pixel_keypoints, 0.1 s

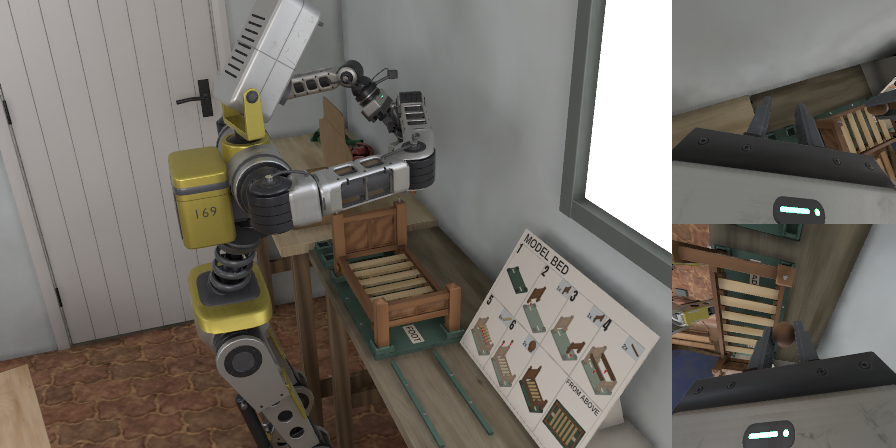R 187 -93 1714, 6 90 44, 76 -33 56, 28. L 177 -250 1881, 67 72 18, -24 44 -87, 33. Base. Camera 933, -6 -90 -44

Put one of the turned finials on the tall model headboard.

R566362512566433515569428509 L535312500 B500500500
